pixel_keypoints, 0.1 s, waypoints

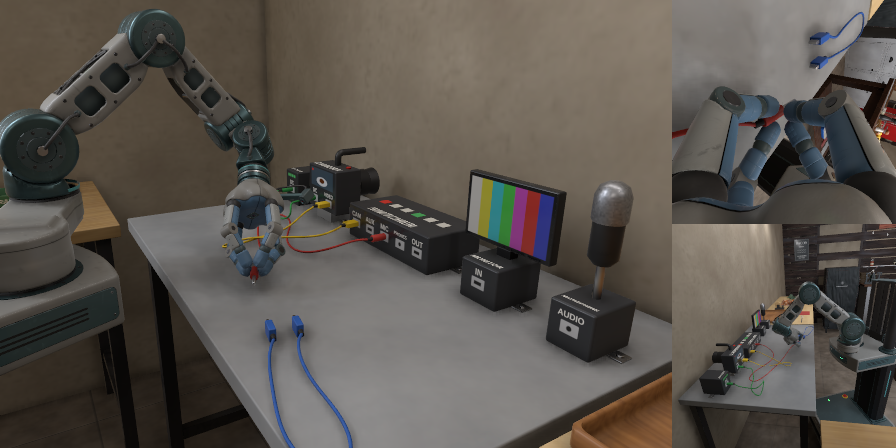R -138 65 885, 8 84 -54, -66 -36 -66, 16, tips 0 -20 157, 13 0 155, 0 14 155, -19 0 157. Base. Camera 391, 0 -95 -31

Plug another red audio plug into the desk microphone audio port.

R418465491429556490416548492t500503499i501500500m500501500r505500498 B500500499
